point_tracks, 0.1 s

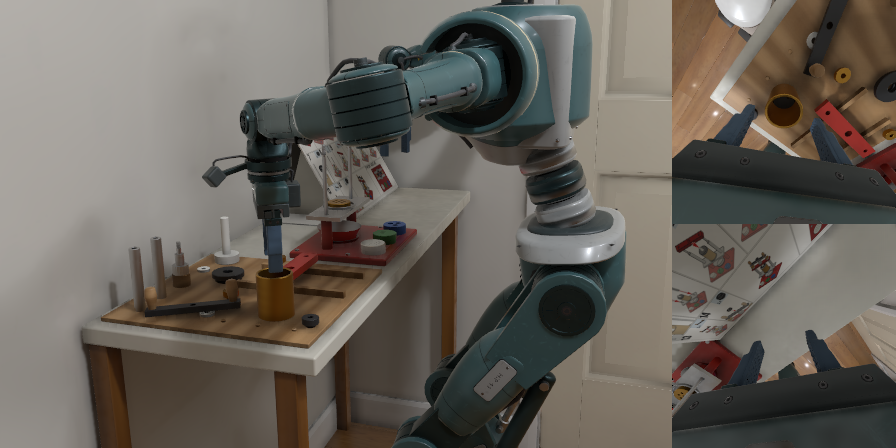R 140 -177 1811, 3 96 26, 76 -19 62, 59. L -97 48 1178, 3 96 26, -16 -25 95, 79. Base. Camera 455, -3 -97 -26
0: (393.7, 97.2, 1.780)
1: (382.0, 150.4, 1.787)
2: (405.9, 146.1, 1.836)
10: (268.0, 178.0, 1.146)
11: (269.4, 245.4, 1.225)
12: (274.8, 264.2, 1.131)
base: (0.000, 0.000, 0.000)

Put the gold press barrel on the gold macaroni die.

0: (393.7, 97.2, 1.780)
1: (381.9, 150.4, 1.786)
2: (405.8, 146.1, 1.835)
10: (268.7, 184.4, 1.150)
11: (270.0, 251.2, 1.228)
12: (275.5, 270.4, 1.134)
